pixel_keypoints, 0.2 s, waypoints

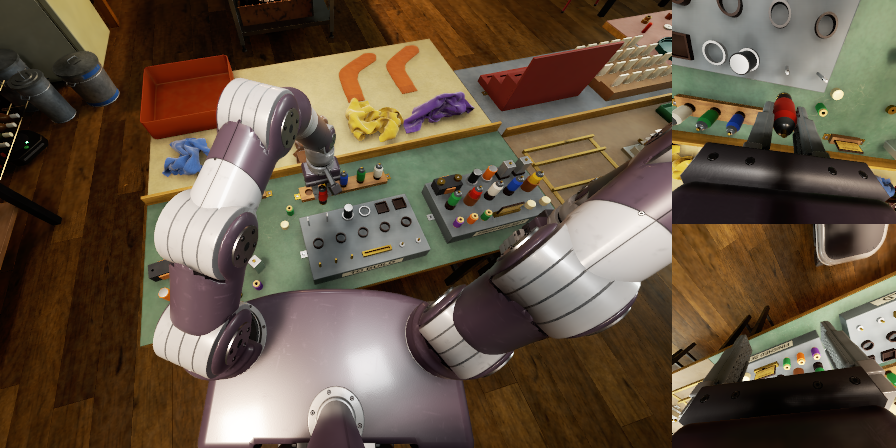R 454 62 667, 1 46 89, -100 0 1, 94. L -41 -95 834, -1 45 89, -96 23 -13, 29. Base. Head 0 62. Camera 857, 0 -47 -88

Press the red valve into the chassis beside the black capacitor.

R724503500 L492426466485465470498461469 B500500500 E500500
